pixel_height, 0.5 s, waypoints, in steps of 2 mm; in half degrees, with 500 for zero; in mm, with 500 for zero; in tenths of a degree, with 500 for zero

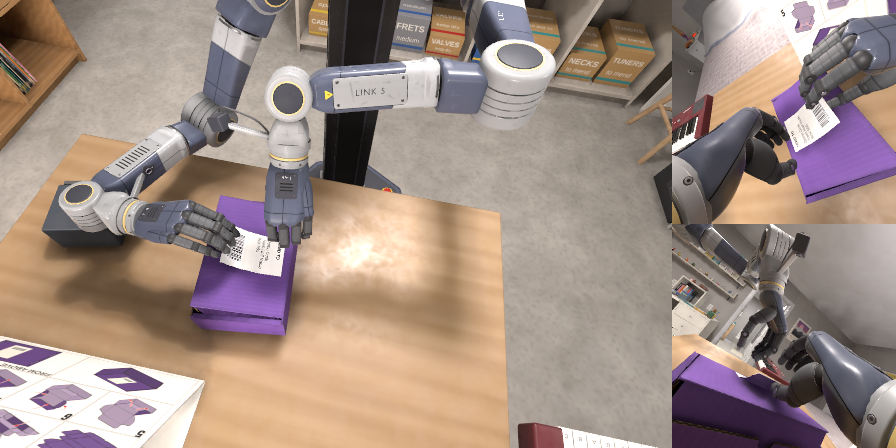R -161 574 300, 80 57 -20, 55 -82 -14, 30, tips 15 24 124, 21 69 125, 4 69 125, -13 70 122, -28 72 110. L -70 576 336, -5 99 15, 0 -15 99, 31, tips 15 -24 124, 21 -70 125, 4 -70 125, -13 -71 121, -28 -73 110. Base. Camera 1475, 5 86 50, 100 -5 0

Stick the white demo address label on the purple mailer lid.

R225240446499500496501t500500500i500500499m500500500r500500500l500500500 L264239429499500501499t500500500i500500500m500500500l500500500 B500500500
